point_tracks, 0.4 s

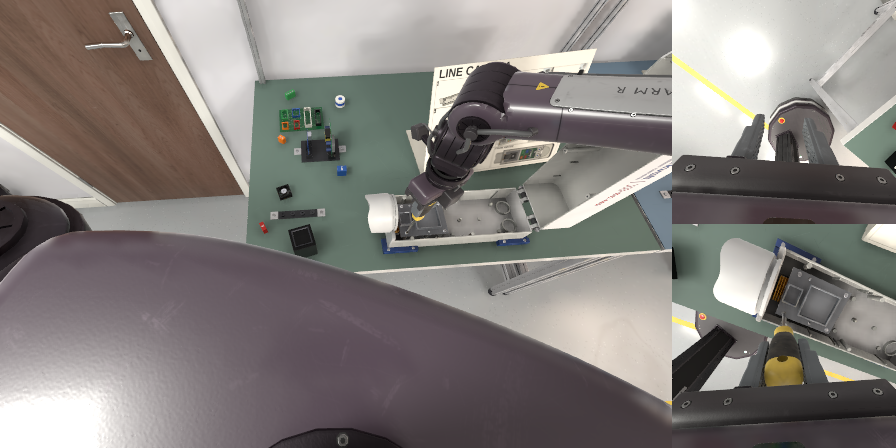R 188 -37 619, 0 41 91, 85 -48 21, 31. L -486 61 569, 0 41 91, 76 -59 26, 44. Base. Head 20 66. Camera 1600, 0 -41 -91
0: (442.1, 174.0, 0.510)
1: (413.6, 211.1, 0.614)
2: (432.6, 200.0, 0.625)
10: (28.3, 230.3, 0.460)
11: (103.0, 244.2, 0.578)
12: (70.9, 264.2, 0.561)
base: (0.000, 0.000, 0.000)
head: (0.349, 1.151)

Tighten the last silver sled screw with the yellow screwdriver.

0: (440.3, 173.9, 0.512)
1: (417.0, 204.2, 0.623)
2: (426.2, 207.1, 0.620)
10: (28.6, 230.2, 0.460)
11: (103.3, 244.2, 0.577)
12: (71.1, 264.1, 0.561)
